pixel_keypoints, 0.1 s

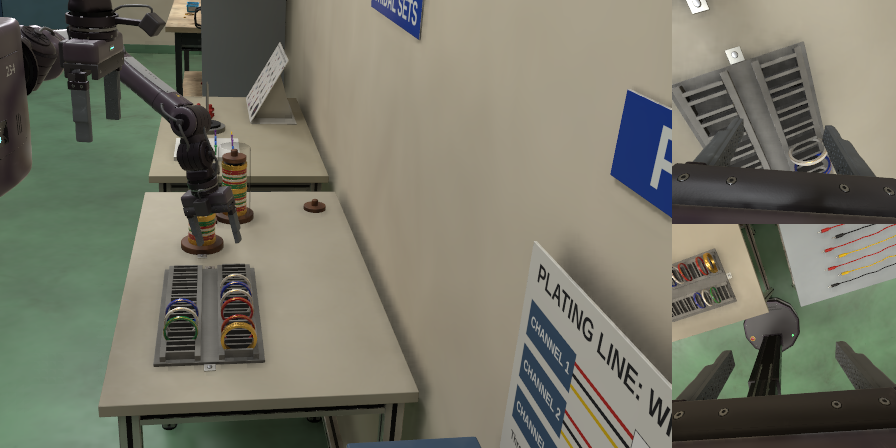R -340 -147 1103, -5 92 39, -6 38 -92, 110. L -275 34 1798, 19 91 38, 95 -8 -29, 86. Base. Camera 858, 5 -92 -39

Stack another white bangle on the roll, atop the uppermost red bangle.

R259220500279330500248365500 L379455494409527491366532485 B500500500
